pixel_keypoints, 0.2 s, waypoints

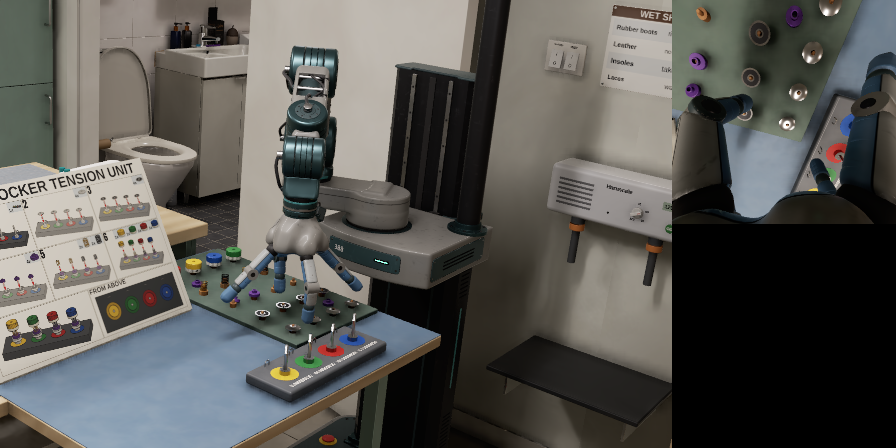R -77 133 1687, -8 95 30, 40 31 -86, 116, tips 0 -66 158, 124 0 138, 0 69 158, -124 0 138. Base. Camera 722, 9 -95 -31

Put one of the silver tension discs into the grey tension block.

R461519501445596496469633506t500511500i500500500m500489500r500500500 B500500500
